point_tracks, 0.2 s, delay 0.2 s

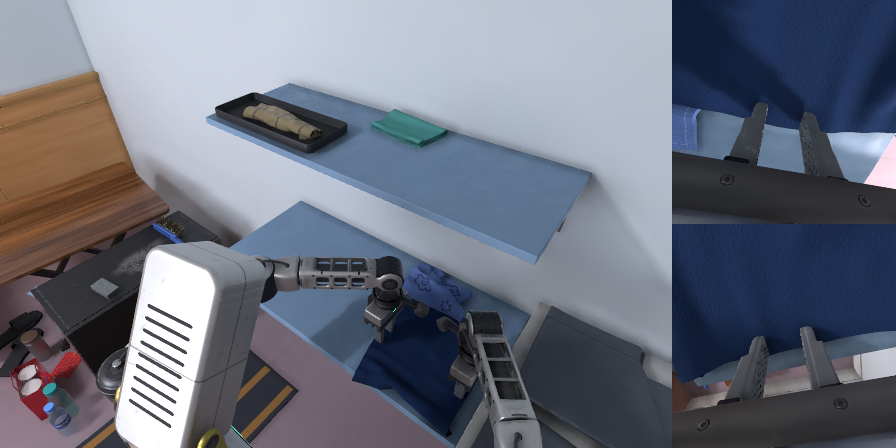R 285 359 897, 2 78 63, 66 -48 58, 32. L 121 271 1014, 2 78 63, -66 49 -58, 32. Base. Camera 873, -3 -78 -63
0: (473.4, 353.3, 0.822)
1: (457.4, 393.0, 0.882)
2: (468.6, 376.2, 0.912)
10: (385.9, 299.3, 0.938)
11: (377.1, 337.5, 0.999)
12: (389.3, 324.3, 1.029)
base: (0.000, 0.000, 0.000)

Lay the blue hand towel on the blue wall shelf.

0: (473.4, 354.2, 0.824)
1: (457.4, 393.7, 0.884)
2: (468.6, 376.9, 0.914)
10: (385.7, 300.8, 0.941)
11: (377.0, 338.8, 1.002)
12: (389.1, 325.5, 1.032)
